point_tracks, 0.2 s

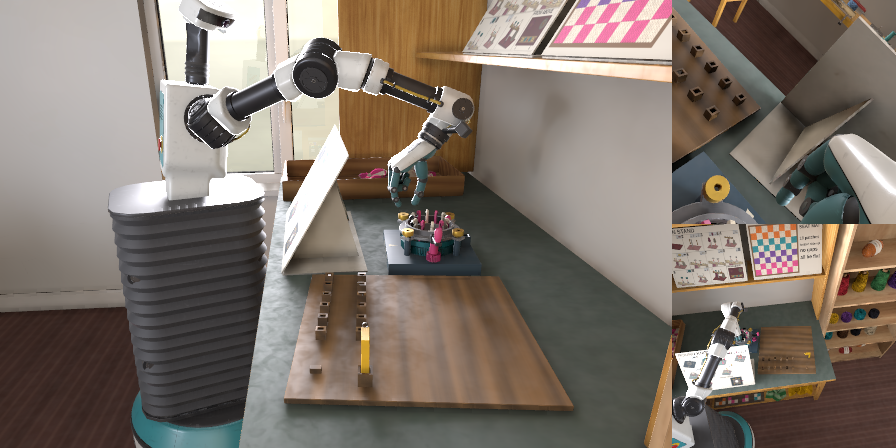R 162 -54 1117, 2 94 34, -97 10 -21, 13, tips 15 27 124, 15 67 125, 6 44 74, -10 41 66, -22 39 60. Base. Camera 477, -2 -94 -34
0: (407.3, 147.4, 1.076)
1: (412.5, 198.9, 1.121)
2: (398.8, 200.2, 1.114)
3: (0.015, 0.027, 0.124)
4: (0.015, 0.067, 0.125)
5: (0.006, 0.044, 0.074)
6: (-0.010, 0.041, 0.066)
7: (-0.022, 0.039, 0.060)
base: (0.000, 0.000, 0.000)

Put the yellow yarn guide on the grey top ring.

0: (407.4, 147.4, 1.076)
1: (412.7, 198.9, 1.121)
2: (398.8, 200.1, 1.114)
3: (0.015, 0.026, 0.125)
4: (0.015, 0.067, 0.126)
6: (-0.010, 0.041, 0.067)
7: (-0.021, 0.039, 0.060)
base: (-0.005, -0.030, -0.027)
